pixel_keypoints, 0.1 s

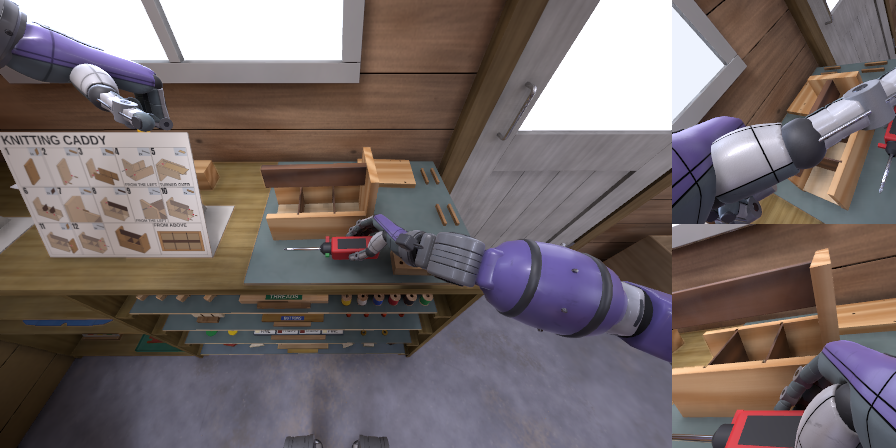R 37 46 511, -73 41 55, 6 -76 65, 37, tips 8 18 124, 21 69 125, 4 71 125, -12 74 122. L -241 -104 311, 0 65 76, -58 62 -53, 5, tips 123 -19 42, 24 -45 57, 2 -33 62, -10 -38 59. Base. Head 0 49. Camera 500, 0 -66 -75

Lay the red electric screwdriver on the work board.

R560502519515545527515523507t504519497i500492498m500494498r500498500 L256222499316394496338380503t500501501i500500500m500500501r500501500 B500500500 E499499
